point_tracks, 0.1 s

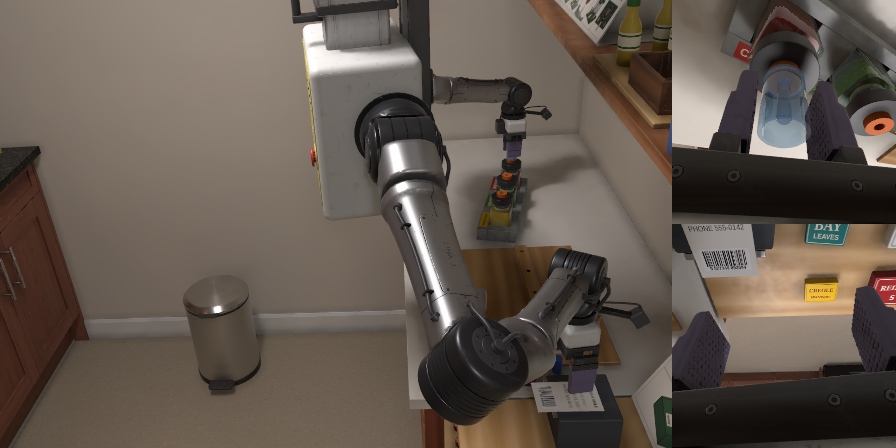R 380 228 1156, 8 87 49, 8 48 -87, 94. L 512 -217 2058, 8 87 49, 2 49 -87, 38. Base. Camera 1861, -8 -87 -49
0: (573.4, 302.7, 1.097)
1: (555.1, 340.5, 1.206)
2: (580.8, 386.3, 1.106)
10: (512.8, 109.4, 1.999)
11: (513.4, 152.4, 2.033)
12: (508.7, 144.5, 2.083)
base: (0.000, 0.000, 0.000)

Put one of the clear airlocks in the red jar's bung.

0: (573.4, 302.6, 1.097)
1: (555.1, 340.5, 1.206)
2: (580.9, 386.2, 1.106)
10: (512.7, 109.5, 1.999)
11: (513.9, 153.4, 2.028)
12: (508.2, 143.8, 2.089)
